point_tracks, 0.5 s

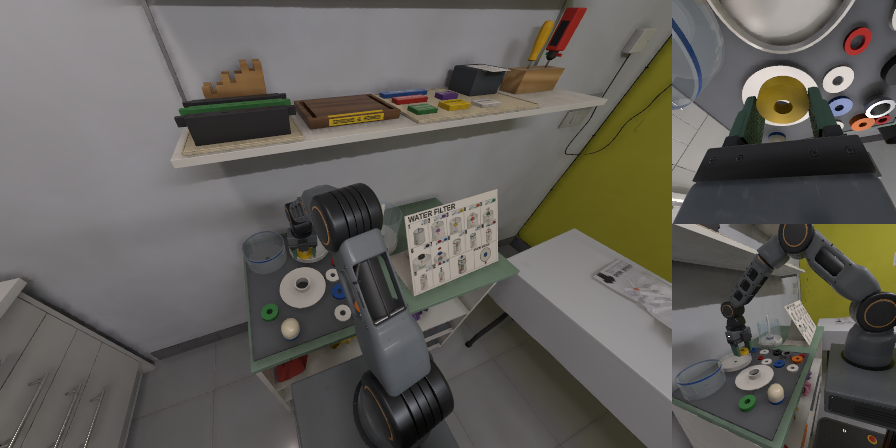R -114 101 812, 0 74 68, 99 -11 12, 55. Base. Camera 744, 0 -73 -68
0: (300.2, 226.9, 0.731)
1: (293.2, 252.1, 0.808)
2: (313.9, 249.6, 0.817)
base: (0.000, 0.000, 0.000)

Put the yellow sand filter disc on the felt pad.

0: (331.6, 204.6, 0.736)
1: (323.2, 231.6, 0.813)
2: (340.7, 229.6, 0.821)
